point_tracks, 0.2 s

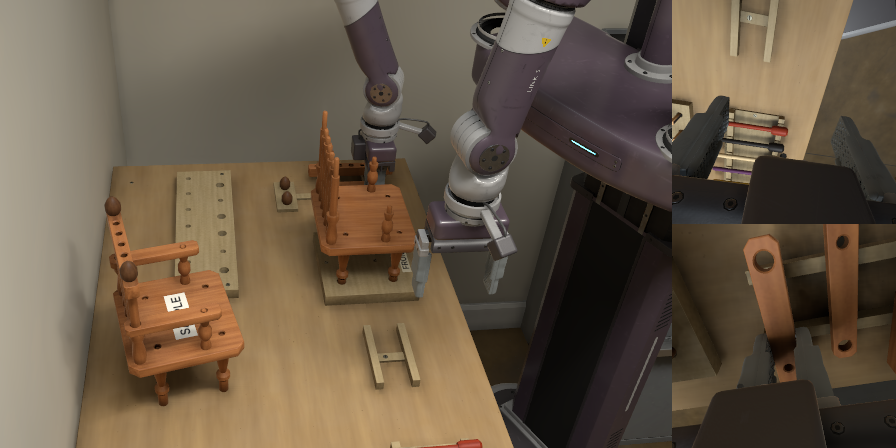R 70 -63 1521, -5 79 61, -14 -61 78, 21. L 161 79 1096, -6 79 61, 99 -3 14, 90. Base. Camera 925, 6 -79 -61
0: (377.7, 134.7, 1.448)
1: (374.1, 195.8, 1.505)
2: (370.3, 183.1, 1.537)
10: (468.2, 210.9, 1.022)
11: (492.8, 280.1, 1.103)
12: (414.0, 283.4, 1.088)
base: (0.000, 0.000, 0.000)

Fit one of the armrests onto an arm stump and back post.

0: (373.3, 112.9, 1.418)
1: (369.0, 172.8, 1.484)
2: (367.2, 166.7, 1.499)
10: (468.6, 210.9, 1.022)
11: (493.0, 280.2, 1.103)
12: (414.3, 283.4, 1.087)
base: (0.000, 0.000, 0.001)
